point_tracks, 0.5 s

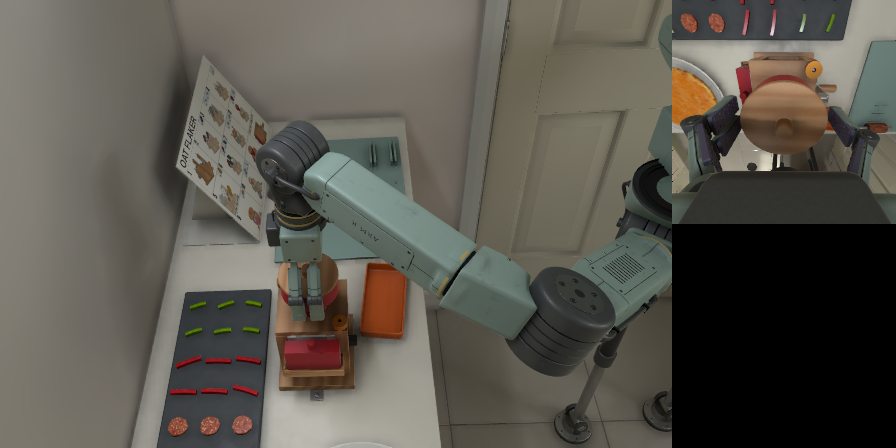R -40 87 1005, 5 69 73, 0 -73 69, 107. Camera 1728, -5 -69 -73
0: (301.0, 226.4, 0.918)
1: (307.1, 317.0, 0.961)
2: (309.2, 249.5, 1.048)

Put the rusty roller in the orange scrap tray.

0: (306.6, 182.7, 0.889)
1: (312.9, 266.9, 0.947)
2: (314.0, 221.6, 1.006)
